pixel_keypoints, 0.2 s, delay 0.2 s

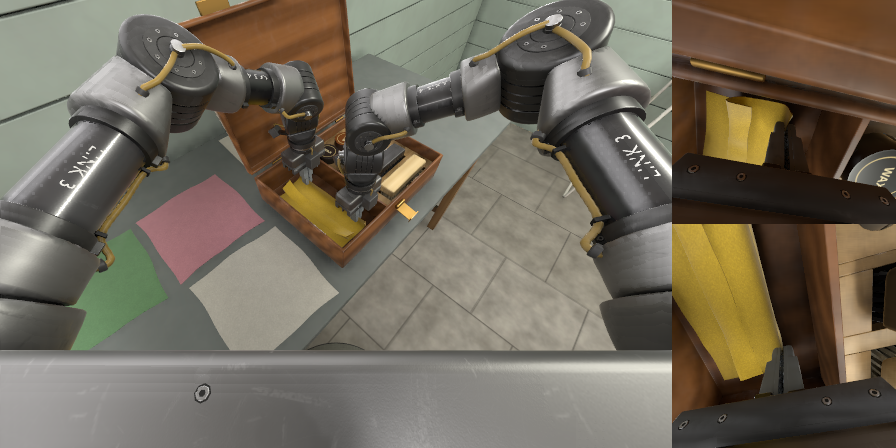R 53 -23 670, 0 54 84, 69 -61 39, 2. L -85 -132 742, 0 54 84, 69 -61 39, 2. Base. Head 0 57. Camera 584, 0 -54 -84

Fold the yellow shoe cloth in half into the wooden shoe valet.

R520425429515478441519473437 L460365437470414448462423443 B500500500
